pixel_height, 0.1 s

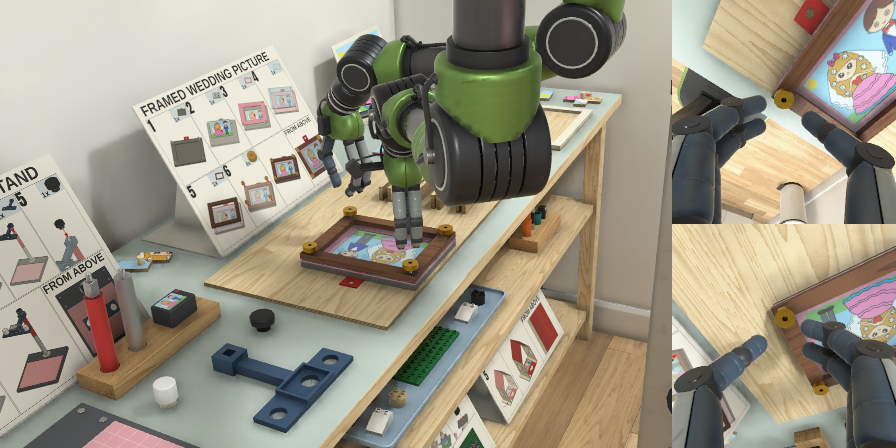R -28 581 1358, -1 100 0, 65 0 -76, 30, tips 0 -24 145, 12 23 147, -12 23 146. L 64 580 1147, 1 100 0, -1 0 100, 31, tips 0 25 145, 12 -24 146, -12 -24 146. Base. Camera 684, -3 44 90, 100 8 0

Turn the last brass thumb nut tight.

R345187092500500500501t500500500i500500500m500500500 L407237094500500500501t500500500i500500500m500499500 B500500500
